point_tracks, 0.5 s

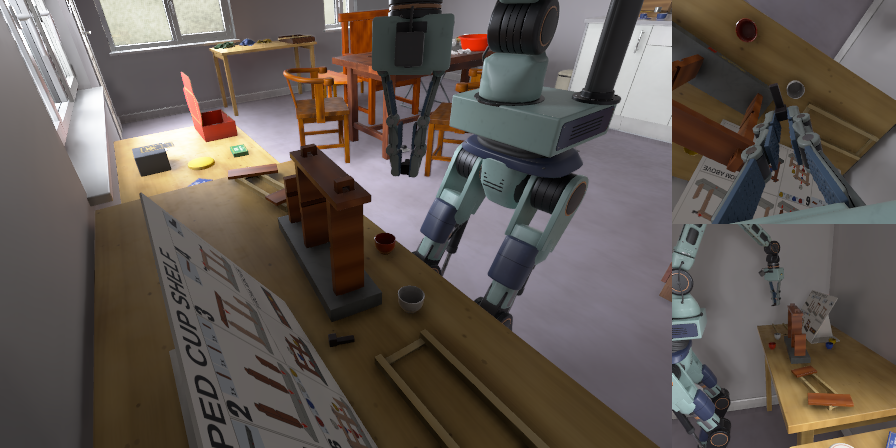R 101 -91 527, 2 90 44, 96 10 -25, 12. Base. Camera 459, -5 -84 -54
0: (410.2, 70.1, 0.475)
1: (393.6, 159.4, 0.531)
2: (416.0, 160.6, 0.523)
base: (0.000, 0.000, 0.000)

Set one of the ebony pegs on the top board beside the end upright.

0: (361.5, 60.4, 0.405)
1: (362.1, 167.0, 0.451)
2: (376.9, 164.1, 0.456)
